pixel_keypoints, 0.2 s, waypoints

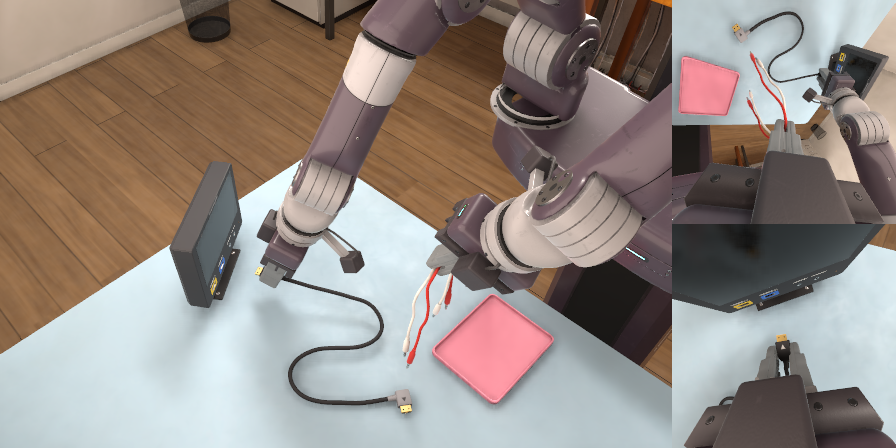R -94 72 882, -35 55 76, 31 -70 64, 19. L 123 41 668, -33 21 92, -76 -63 -13, 3. Base. Camera 762, -1 -67 -74

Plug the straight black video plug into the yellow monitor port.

R446524482420598486423582474 L668523501599545501612560500 B500499500
